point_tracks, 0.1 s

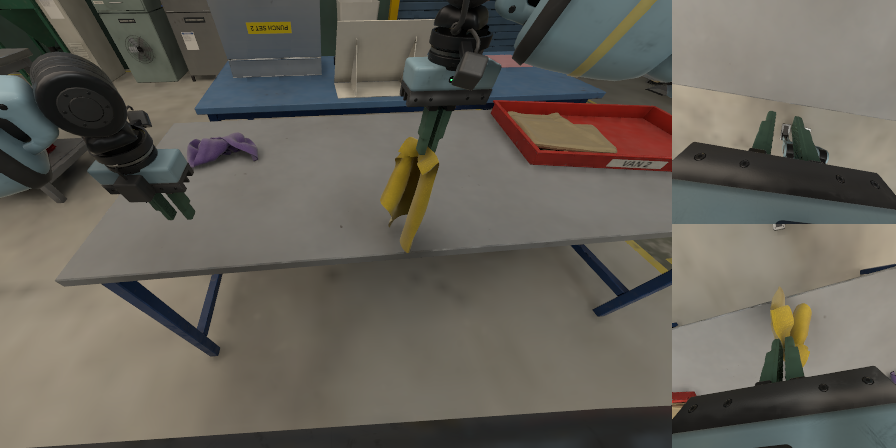R 152 -131 401, 0 66 75, -100 5 -4, 5. L -287 -22 439, 0 58 81, 100 -3 3, 24. Base. Head -3 48. Camera 482, 0 -67 -74
0: (451.7, 60.4, 0.311)
1: (433.4, 144.3, 0.402)
2: (418.4, 144.9, 0.401)
10: (133.3, 158.2, 0.342)
11: (190.0, 210.6, 0.440)
12: (165.7, 211.4, 0.438)
base: (0.000, 0.000, 0.000)
head: (-0.052, 0.840)

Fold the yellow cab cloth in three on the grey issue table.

0: (451.7, 60.3, 0.311)
1: (433.3, 144.2, 0.401)
2: (418.6, 144.8, 0.400)
10: (133.3, 158.3, 0.341)
11: (190.0, 210.7, 0.439)
12: (165.7, 211.4, 0.438)
